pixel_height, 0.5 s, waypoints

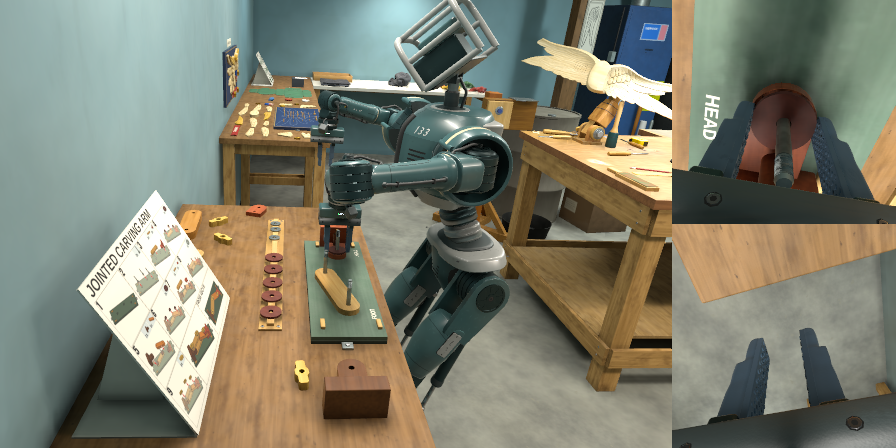R -9 470 1705, -2 100 0, -100 -2 -5, 25. L 40 587 1269, -1 100 -1, -100 -1 -9, 46. Base. Camera 631, 2 38 93, 100 -6 0

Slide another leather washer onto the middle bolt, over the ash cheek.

R324162160500499500500 L337241058500500500514 B500500500
